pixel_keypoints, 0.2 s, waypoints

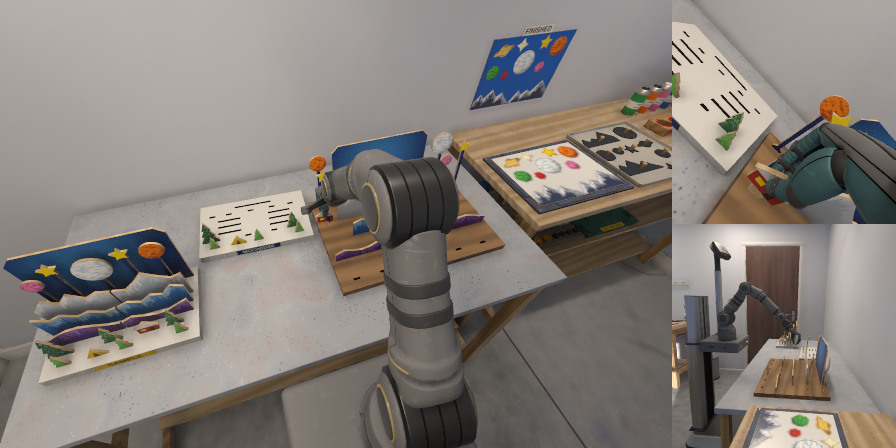R -33 -31 842, 0 66 75, -27 -72 63, 2, tips 13 32 104, 17 47 105, 3 46 105. Base. Head -18 49. Camera 760, 0 -66 -75

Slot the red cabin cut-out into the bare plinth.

R460434503464486507463480501t501507498i501497499m500497499
